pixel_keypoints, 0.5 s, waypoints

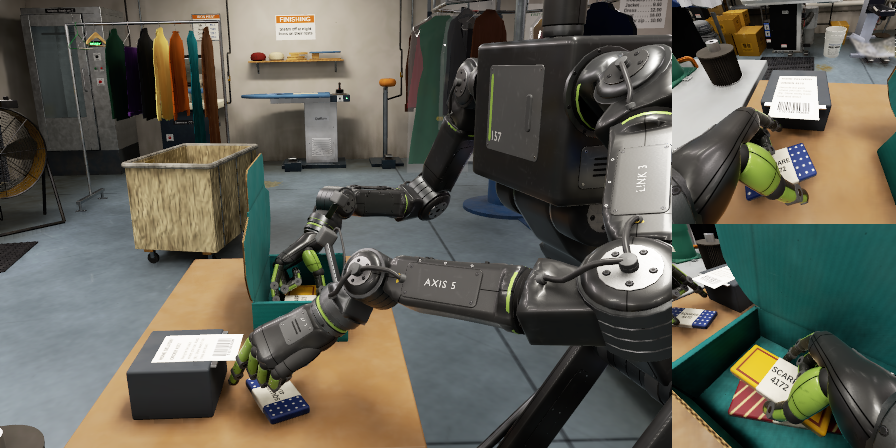R -69 146 1037, 15 95 -26, -97 8 -24, 42, tips 17 8 124, 15 86 125, 6 45 63, -10 43 56, -22 42 51. L -94 207 788, -22 69 69, 89 -14 43, 62, tips 15 5 124, 15 -100 125, 6 -43 74, -10 -40 66, -21 -39 60. Base. Camera 458, -2 -96 -28

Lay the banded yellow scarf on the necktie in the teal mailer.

R455519498483606500444613497t497490499i500507500m500499510r500500507l501498505 L447643500459703499408723501t500500500i500501500m500500499r500500500l500500500 B500500500
